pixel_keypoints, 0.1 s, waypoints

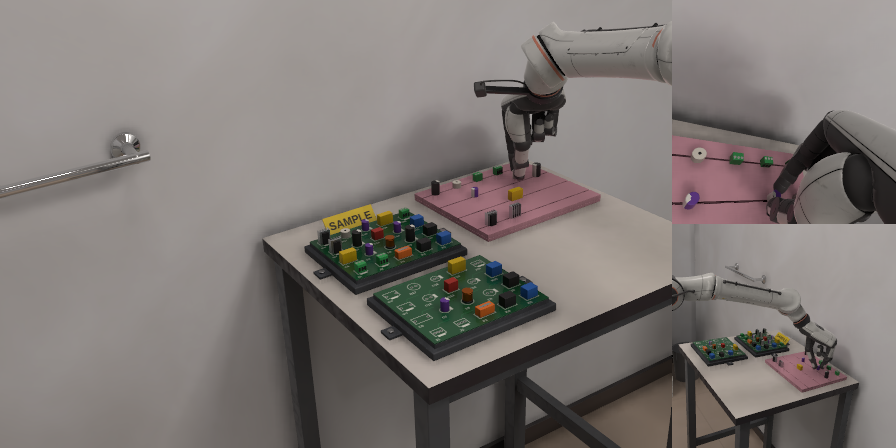R 345 -110 1537, 8 87 48, 1 -49 87, 0, tips 21 52 176, 23 80 178, 9 64 89, -14 60 80, -31 60 72. Base. Camera 654, -8 -89 -44

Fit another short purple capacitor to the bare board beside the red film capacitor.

R683301477680395481679387481t501511497i502488496m500499500r499500501l501500500 B500500500
